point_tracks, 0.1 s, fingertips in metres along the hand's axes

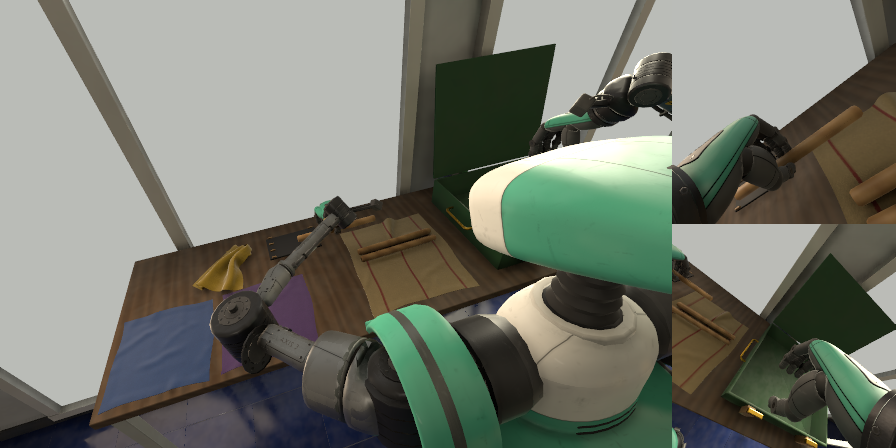R 466 -133 692, 8 77 64, -29 -59 75, 45, tips 15 17 124, 21 77 125, 4 77 125, -12 77 122, -28 80 110. L -2 9 964, 1 61 79, 28 76 -59, 15, tips 15 -31 124, 21 -61 126, 4 -61 125, -12 -59 122, -28 -58 109. Base. Camera 700, -8 -77 -63
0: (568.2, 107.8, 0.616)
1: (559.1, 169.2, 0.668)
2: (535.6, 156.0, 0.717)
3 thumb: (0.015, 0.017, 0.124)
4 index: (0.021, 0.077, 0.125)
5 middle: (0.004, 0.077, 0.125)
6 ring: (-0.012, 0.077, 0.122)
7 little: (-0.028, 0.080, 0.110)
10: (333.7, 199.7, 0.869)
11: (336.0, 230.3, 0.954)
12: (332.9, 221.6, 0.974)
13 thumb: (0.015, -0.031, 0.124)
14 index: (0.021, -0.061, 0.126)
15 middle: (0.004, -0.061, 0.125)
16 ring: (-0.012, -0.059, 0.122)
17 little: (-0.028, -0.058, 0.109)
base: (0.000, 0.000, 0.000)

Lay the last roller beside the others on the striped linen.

0: (568.3, 107.7, 0.616)
1: (559.1, 169.1, 0.668)
2: (535.7, 155.9, 0.717)
5 middle: (0.004, 0.076, 0.125)
10: (348.5, 203.0, 0.857)
11: (348.8, 231.8, 0.946)
12: (346.8, 226.6, 0.958)
13 thumb: (0.016, -0.043, 0.120)
14 index: (0.021, -0.054, 0.123)
15 middle: (0.004, -0.058, 0.124)
16 ring: (-0.012, -0.058, 0.121)
